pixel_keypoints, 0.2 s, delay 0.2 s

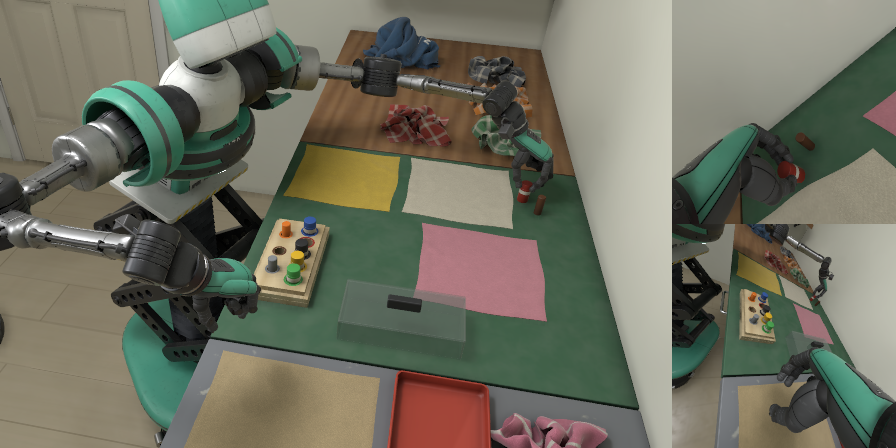R -167 139 905, -4 79 61, 70 -41 58, 33, tips 15 23 125, 23 71 126, 6 71 125, -10 40 66, -21 39 59. L 450 -94 1404, -5 80 60, -98 -17 14, 17, tips 15 -30 124, 24 -60 125, 6 -64 125, -10 -40 60, -21 -40 54. Base. Camera 1643, 5 -79 -60

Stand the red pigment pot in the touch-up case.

R384546500374649498405621501t500500500i500500500m500500500r500500500l500501499 L705359490686426490696429492t500489497i499505498m500506498r500499497l500499498 B500500500
